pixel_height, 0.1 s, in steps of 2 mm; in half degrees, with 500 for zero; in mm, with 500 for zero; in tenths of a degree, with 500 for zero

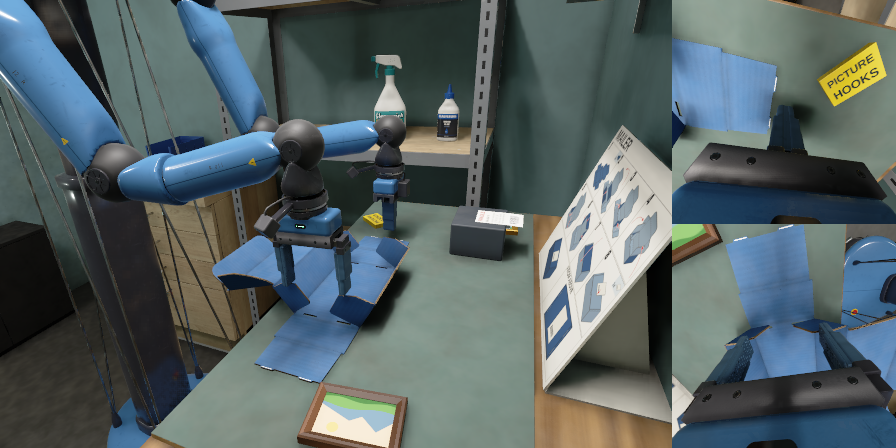R -52 347 583, 4 100 -2, -91 4 41, 93. L 110 397 916, 0 100 0, 41 0 91, 0. Base. Camera 1320, -2 39 92, 100 5 0

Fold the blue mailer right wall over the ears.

R318282484500500501501 L389224461500500500501 B500500500
